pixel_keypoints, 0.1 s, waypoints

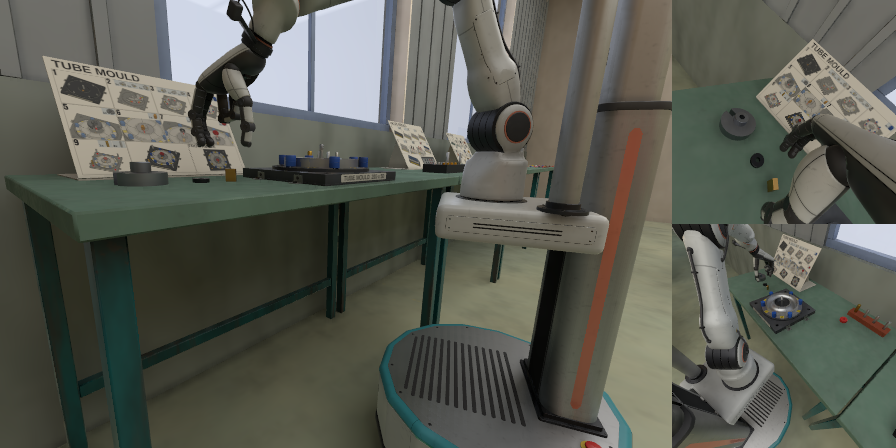R -247 -191 701, -1 98 22, -92 -9 37, 92, tips 22 10 177, 33 124 178, 9 122 178, -14 57 94, -30 56 84. Base. Camera 888, 3 -98 -21

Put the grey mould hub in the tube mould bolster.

R352279443375371456339370432t500511500i500488500m500488500r500501499l500500499 B500499500
